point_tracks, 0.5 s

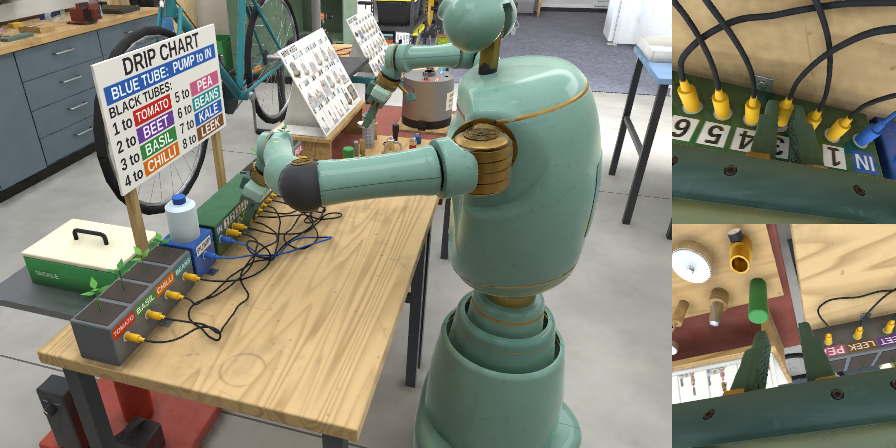R 96 -309 1637, -39 74 55, -30 47 -83, 30. L -214 -14 1334, -38 73 56, -30 48 -83, 12. Base. Camera 692, -2 -87 -49
0: (384.5, 85.0, 1.570)
1: (369.0, 117.6, 1.657)
2: (364.9, 122.7, 1.616)
10: (262.6, 179.0, 1.266)
11: (244.8, 220.4, 1.320)
12: (250.5, 214.1, 1.347)
base: (0.000, 0.000, 0.000)

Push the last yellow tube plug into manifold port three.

0: (384.5, 85.1, 1.571)
1: (369.0, 117.6, 1.658)
2: (364.9, 122.8, 1.616)
10: (257.7, 178.2, 1.270)
11: (241.0, 218.2, 1.329)
12: (244.6, 214.2, 1.346)
